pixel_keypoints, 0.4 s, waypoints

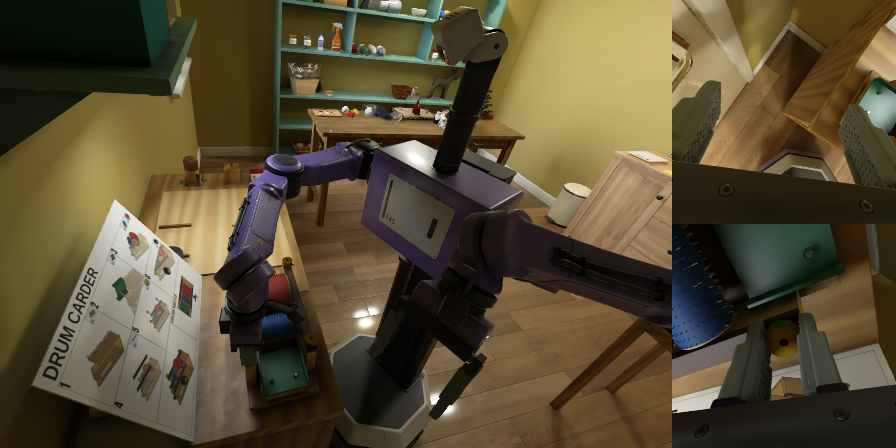R -168 247 635, -12 80 59, 12 60 -79, 25. L 95 201 436, -48 85 21, -66 -51 55, 94. Base. Camera 698, 13 -80 -58

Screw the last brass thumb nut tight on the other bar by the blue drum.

R411629501421679492404697509 L619615500539678500606775500 B500500500
